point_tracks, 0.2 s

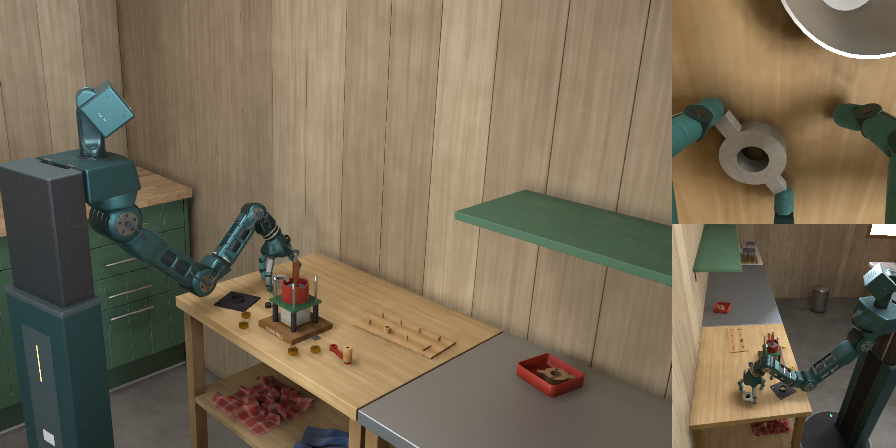R -192 182 2214, -3 95 33, -97 6 -25, 100, tips 0 -63 153, 47 27 153, -51 29 152. Base. Camera 1766, 2 -95 -33
0: (275.2, 244.7, 2.175)
1: (293.7, 278.2, 2.229)
2: (256.5, 281.1, 2.199)
3: (0.000, -0.063, 0.153)
4: (0.047, 0.027, 0.153)
5: (-0.051, 0.029, 0.152)
base: (0.000, 0.000, 0.000)

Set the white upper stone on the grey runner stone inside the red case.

0: (275.3, 244.7, 2.175)
1: (289.1, 278.6, 2.225)
2: (261.2, 280.8, 2.203)
3: (0.000, -0.049, 0.152)
4: (0.033, 0.019, 0.151)
5: (-0.035, 0.020, 0.151)
